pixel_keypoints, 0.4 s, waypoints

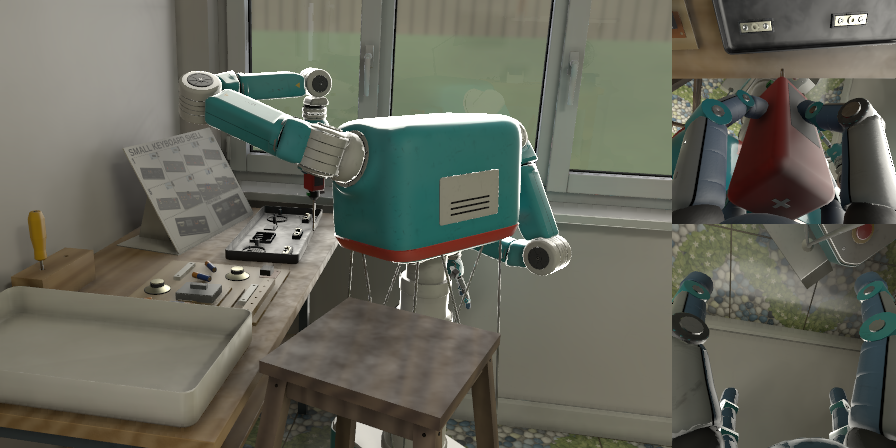R 325 217 1883, -3 97 25, -70 -20 68, 126, tips 0 -73 123, 72 0 123, 0 72 123, -72 0 123. L -55 -141 1634, -1 95 30, -57 -25 78, 35, tips 0 23 122, 25 0 122, 0 -25 122, -23 0 122. Base. Camera 1291, 3 -96 -29

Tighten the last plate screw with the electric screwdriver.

R612551500 L478344500474413496482417503t500465474i454500461m498547460r544500461 B506500514
